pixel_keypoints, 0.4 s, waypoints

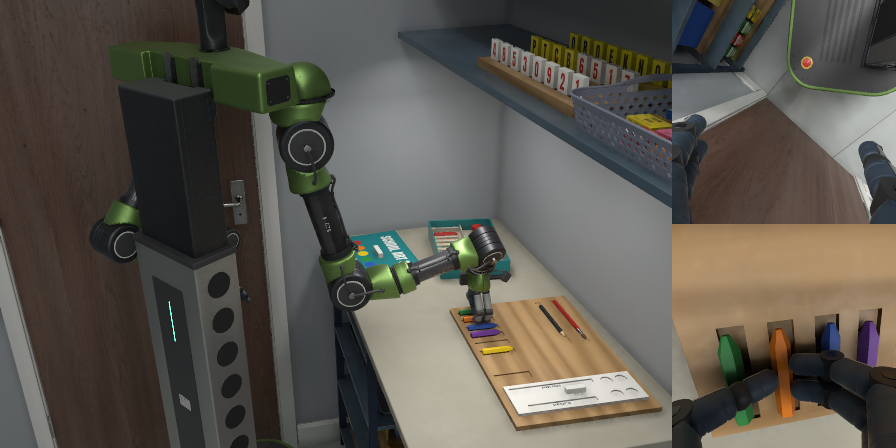R 366 247 1845, 6 96 28, 13 27 -95, 8, tips 0 -13 128, 12 12 131, -12 12 131. L -326 260 2121, 19 82 53, -67 51 -54, 126, tips 0 75 145, 12 -74 147, -12 -74 147. Base. Camera 1857, -4 -91 -41

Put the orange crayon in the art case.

R639578500638640498640645502t500502498i500496498m500496498 L379582500371650500408608500 B500500500
